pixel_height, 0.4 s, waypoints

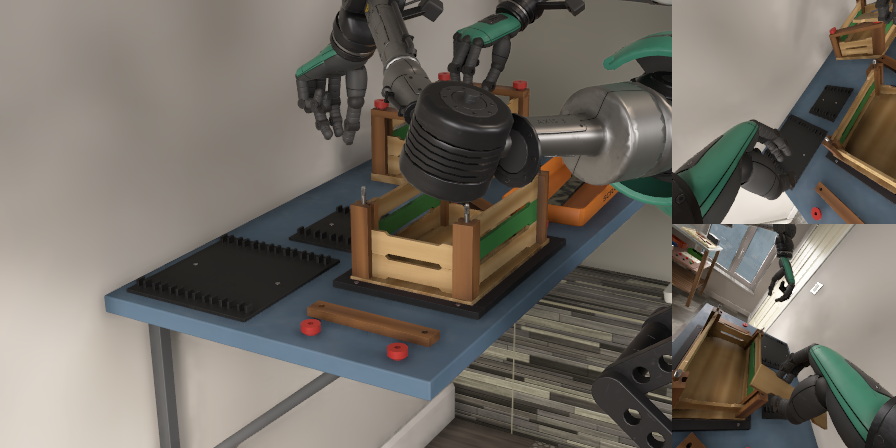R 210 435 1769, -25 95 -17, -77 -30 -56, 23, tips 15 28 124, 24 66 126, 6 67 125, -10 43 56, -22 42 51. L -6 408 1462, -2 100 -1, 53 0 -85, 22, tips 15 -28 124, 24 -65 125, 6 -65 125, -10 -40 66, -22 -39 59. Base. Camera 667, -1 35 94, 100 3 0

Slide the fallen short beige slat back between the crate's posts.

R433090243496543531485t501511497i500495499m501496499r500499500l500500500 L339130258500500500501t500500500i500500500m500500500r500500499l500500500 B500500500
